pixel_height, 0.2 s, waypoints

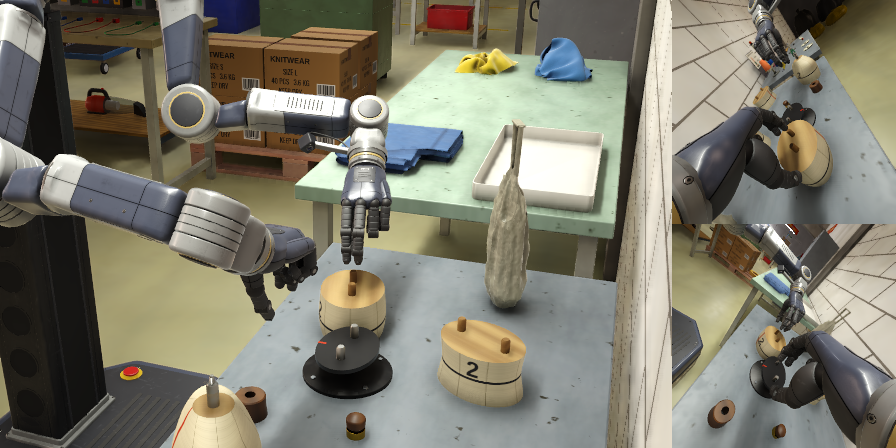R -74 490 927, 12 95 29, 36 -31 88, 39, tips 15 20 125, 24 74 125, 7 74 125, -10 40 66, -21 39 59. L 29 549 1185, -2 95 -30, 7 30 95, 68, tips 15 -6 124, 24 -88 126, 6 -88 125, -10 -40 66, -21 -39 59. Base. Camera 659, 0 39 92, 100 0 0

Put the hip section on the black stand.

R276294169499500500499i500499500m500499500r500500499l500500500 L353253106500499500501t500500500i500500500m500500500r500500500l500500500 B500500500
